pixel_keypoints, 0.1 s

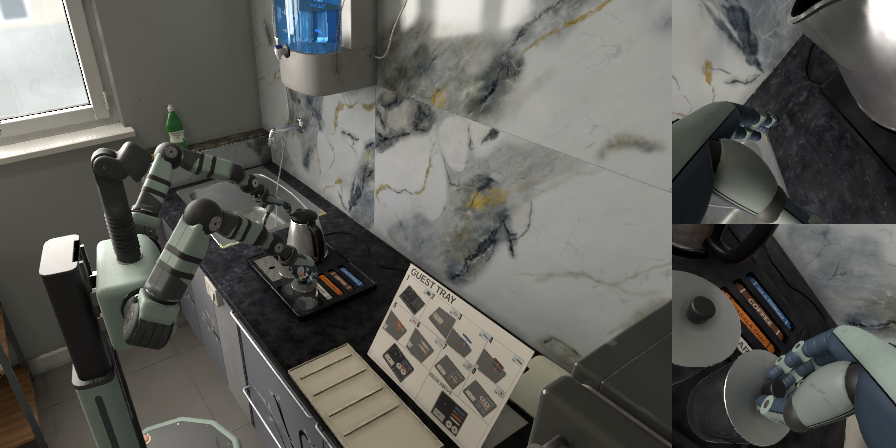R -102 176 1669, 3 86 51, 84 -30 45, 15, tips 12 25 104, 18 52 105, 3 53 105, -11 47 102. L -221 -19 2000, 2 86 51, -79 33 -52, 81, tips 12 19 99, 17 -97 101, 3 -98 100, -11 -99 97. Base. Camera 1928, -3 -86 -50

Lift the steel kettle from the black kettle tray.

R464534500460585498474577502t500492500i500510500m500509500r500510500 L438449500431497501451486499t500500500i500497497m500500500r500500500 B500500500
